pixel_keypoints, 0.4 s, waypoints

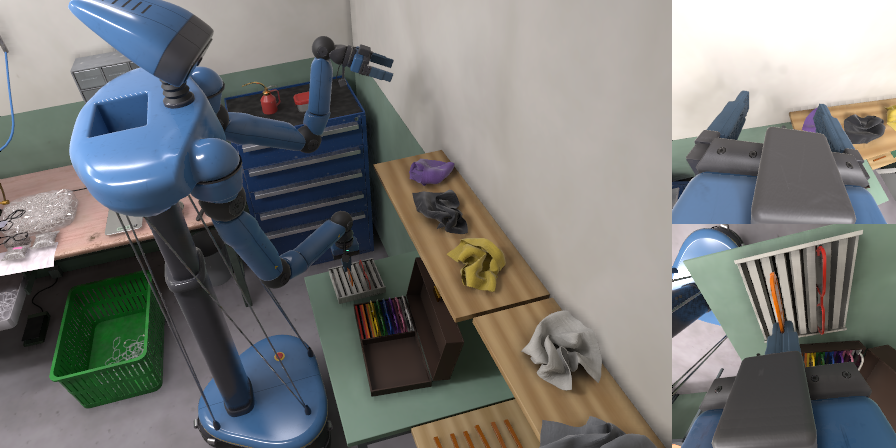R 41 159 1870, 10 75 66, 97 -23 11, 4. L 173 -505 1648, 96 27 12, -9 66 -74, 94. Base. Camera 1463, -9 -75 -66

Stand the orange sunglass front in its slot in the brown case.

R522568434520603437529601436 L517252500 B500500500
